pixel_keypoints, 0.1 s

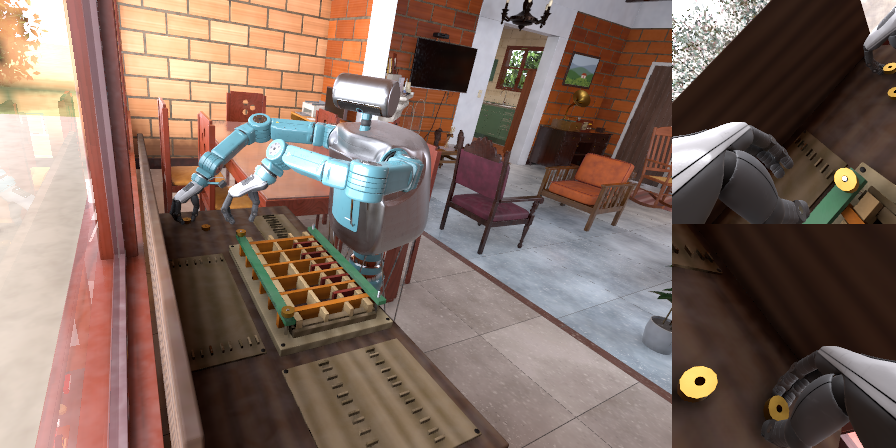R -543 -17 1346, -13 91 40, -73 19 -66, 25, tips 15 25 124, 24 65 125, 7 65 125. L -275 -17 1080, -12 91 40, 93 -4 37, 39, tips 15 -20 124, 24 -75 125, 6 -74 125. Base. Camera 586, 13 -91 -40

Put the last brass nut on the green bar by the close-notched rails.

R350444499355490496347492503t501509499i499498500m499495498 L397423535409480535385480534t500500500i500500500m500500500 B500500500
